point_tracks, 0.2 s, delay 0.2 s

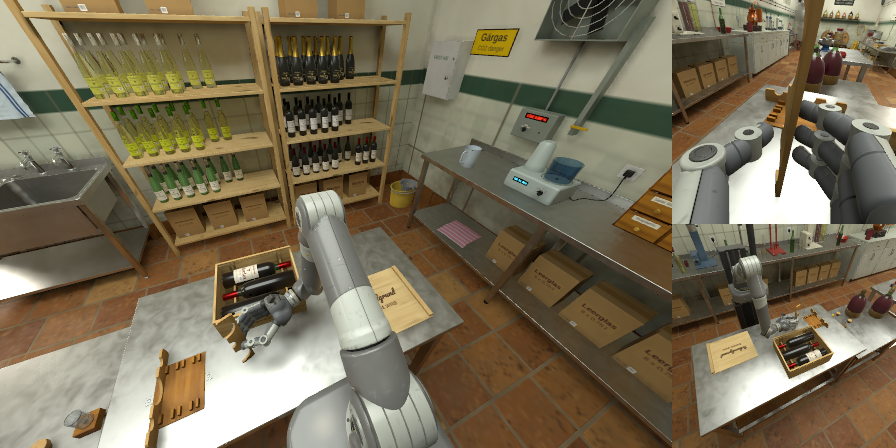R -299 370 735, -76 56 -34, -63 -51 58, 23, tips 0 -24 176, 30 22 178, 0 22 178, -30 22 178. Base. Camera 891, 0 -77 -64
0: (274.8, 310.5, 0.775)
1: (246.3, 341.0, 0.722)
2: (241.2, 330.6, 0.747)
3: (0.000, -0.024, 0.176)
4: (0.030, 0.022, 0.178)
5: (0.000, 0.022, 0.178)
6: (-0.030, 0.022, 0.178)
base: (0.000, 0.000, 0.000)

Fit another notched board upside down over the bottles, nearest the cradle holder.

0: (274.7, 310.7, 0.775)
1: (246.0, 341.0, 0.722)
2: (241.2, 331.1, 0.746)
3: (0.000, -0.022, 0.176)
4: (0.030, 0.020, 0.178)
5: (0.000, 0.020, 0.178)
6: (-0.030, 0.020, 0.178)
